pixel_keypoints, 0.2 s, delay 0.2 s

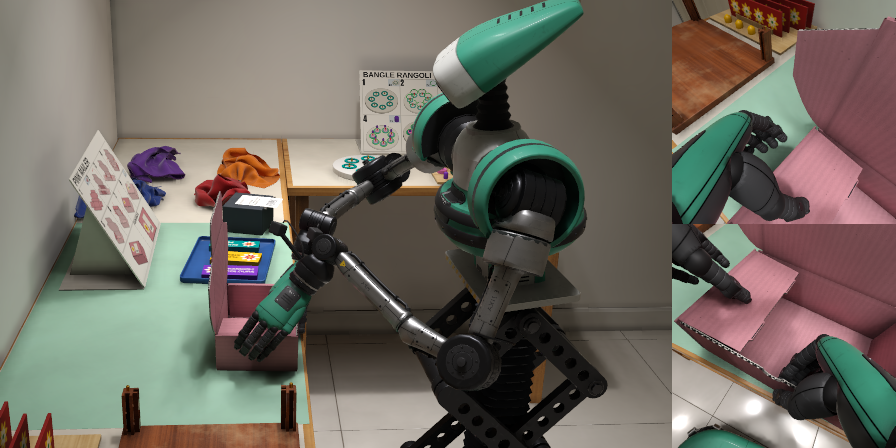R -79 214 1896, 30 95 -6, -95 29 -8, 0, tips 14 42 124, 18 55 124, 4 55 124, -13 53 121, -27 53 109. L -155 207 1754, -43 62 66, 48 -47 74, 73, tips 16 -3 124, 21 -90 126, 4 -90 125, -13 -91 122, -27 -92 108. Base. Camera 1688, 3 -94 -35

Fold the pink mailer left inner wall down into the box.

R443574501466654501456659502t501532483i501481491m501490495r501497499l500500500 L439606501430642500405681502t499495500i500503500m500505500r500504500l500507501 B500500500
